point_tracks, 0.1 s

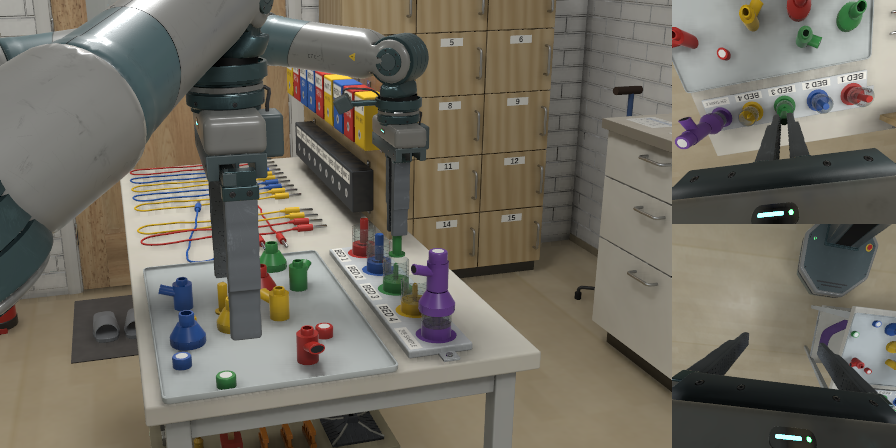R -88 59 749, 1 95 31, -23 -30 93, 128. L 96 2 1333, 1 95 31, -23 -30 93, 13. Base. Camera 540, -1 -95 -31
0: (227.8, 157.5, 0.712)
1: (245.4, 325.0, 0.681)
2: (225.7, 261.3, 0.818)
10: (397.0, 149.7, 1.296)
11: (393.0, 221.4, 1.348)
12: (399.2, 227.7, 1.318)
base: (0.000, 0.000, 0.000)

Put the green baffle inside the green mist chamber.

0: (227.8, 157.4, 0.712)
1: (245.3, 324.8, 0.681)
2: (225.6, 261.3, 0.818)
10: (396.5, 157.7, 1.301)
11: (393.8, 230.0, 1.348)
12: (397.6, 234.0, 1.329)
